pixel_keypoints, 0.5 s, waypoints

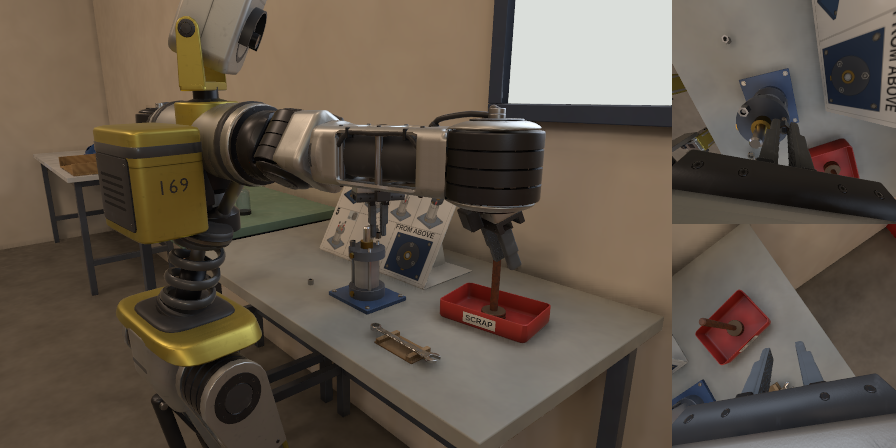R 282 55 818, 41 84 35, 27 25 -93, 32. L 96 15 1130, 2 96 26, 98 -7 18, 12. Base. Camera 473, -2 -96 -26

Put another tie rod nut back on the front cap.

R645455500 L541435503544511502537513504 B500500500
